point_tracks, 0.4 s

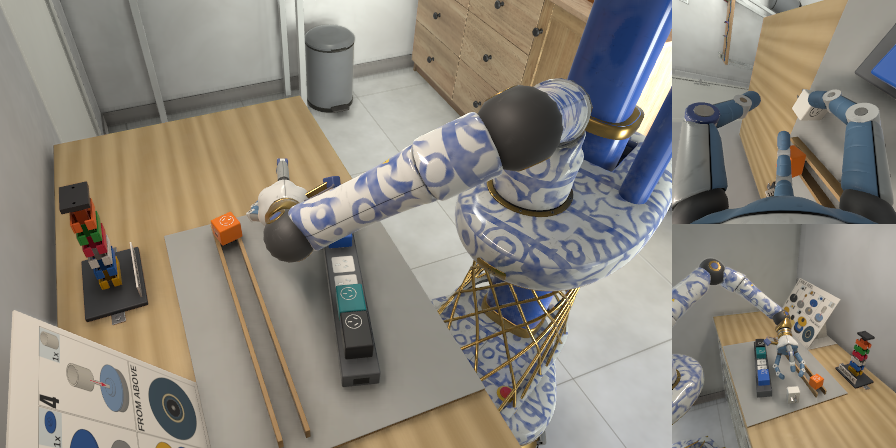R -100 -57 976, -15 -29 94, -2 96 29, 61, tips 0 -38 146, 34 20 146, -33 19 147. Base. Camera 768, 0 -71 -71
0: (284.0, 209.3, 0.862)
1: (280.2, 169.8, 0.964)
2: (280.4, 213.0, 0.988)
3: (0.000, -0.038, 0.146)
4: (0.034, 0.020, 0.146)
5: (-0.033, 0.019, 0.147)
base: (0.000, 0.000, 0.000)

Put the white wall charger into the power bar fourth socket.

0: (284.5, 237.3, 0.892)
1: (280.1, 187.0, 0.980)
2: (283.7, 226.4, 1.017)
5: (-0.034, 0.019, 0.146)
